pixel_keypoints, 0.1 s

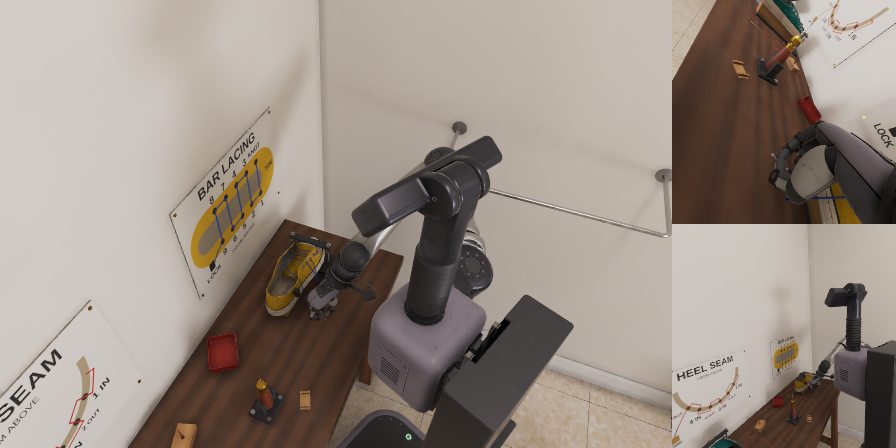R -34 237 1215, 2 69 73, -90 33 -29, 0, tips 15 33 90, 16 42 91, 5 37 52, -8 37 47. Base. Camera 1098, 0 -69 -73

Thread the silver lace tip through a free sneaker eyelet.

R487612518491648517484653517t505510493i502492495r500500500 B500500500
